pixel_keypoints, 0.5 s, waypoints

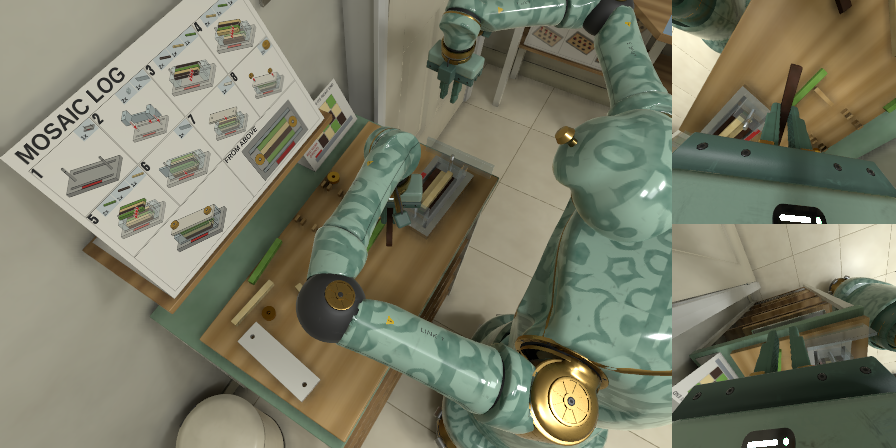R 264 -301 1098, 8 47 88, 79 50 -34, 16. L 109 -14 952, 8 49 87, -99 -2 11, 12. Base. Camera 972, -7 -49 -87

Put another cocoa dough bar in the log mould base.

R619246500605301500618311500 L591363550580415547591422542 B500500500
